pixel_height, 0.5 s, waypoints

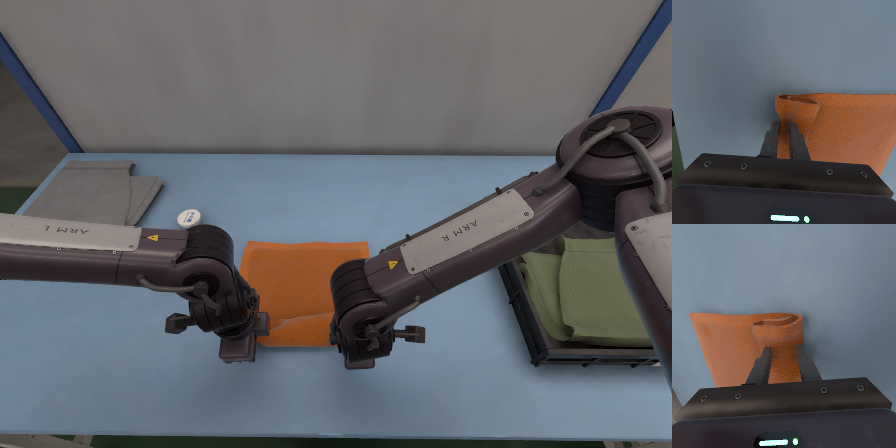R 33 621 266, -2 91 41, 5 41 -91, 35. L -157 616 248, -1 99 16, -4 -16 99, 14. Base. Head 0 49. Camera 648, 0 75 66, 100 0 0

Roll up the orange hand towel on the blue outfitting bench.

R352334026522500500494 L252337032500500500498 B500500500
